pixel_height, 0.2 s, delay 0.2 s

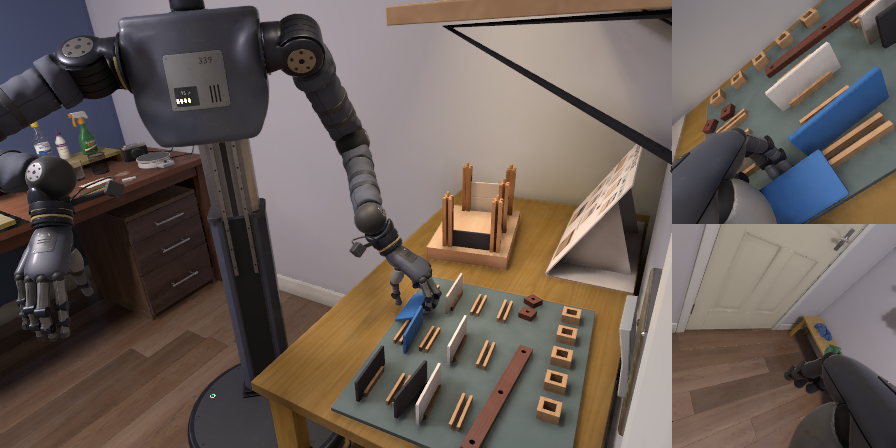R -467 412 640, 0 100 0, 12 0 -99, 96, tips 15 -12 123, 21 106 124, 4 106 125, -13 107 122, -28 104 102. L 123 636 905, 0 100 0, -86 0 51, 55, tips 15 -12 124, 24 -82 125, 6 -82 125, -10 -40 66, -21 -39 60. Base. Camera 664, -4 42 91, 100 9 0

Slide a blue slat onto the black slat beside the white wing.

R074308253 L412304026500500500492t500494500i500506500m500506500r500500500l501500499
